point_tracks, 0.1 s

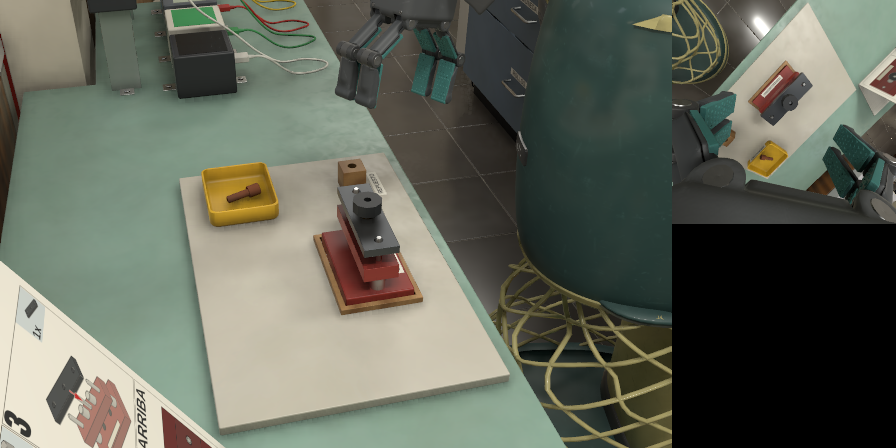R 63 -136 883, -17 92 36, -71 14 -69, 112. Camera 623, 0 -81 -58
0: (416.2, -14.3, 0.840)
1: (431.3, 96.4, 0.929)
2: (351.3, 100.7, 0.838)

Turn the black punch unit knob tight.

0: (429.8, -36.3, 0.849)
1: (437.9, 81.3, 0.930)
2: (361.0, 71.5, 0.835)
